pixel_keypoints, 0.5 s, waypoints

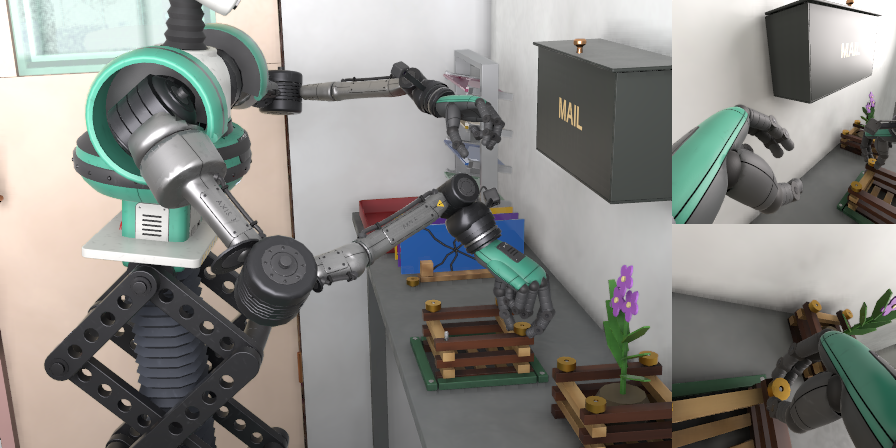R 282 152 1354, 5 95 29, 84 12 -52, 19, tips 16 30 124, 24 62 125, 6 64 126, -10 42 56, -22 41 51. L 253 -142 1618, 9 88 -47, -81 34 48, 32, tips 15 -23 124, 24 -71 125, 6 -70 125, -10 -40 66, -21 -39 59. Base. Camera 641, -4 -96 -29

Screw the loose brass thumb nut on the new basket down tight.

R685537500668650491699647509t499495500i500505500m500505500r500500500l500499501 L627302500t500500500i500500500m500500500r500500500l501500499 B500500500
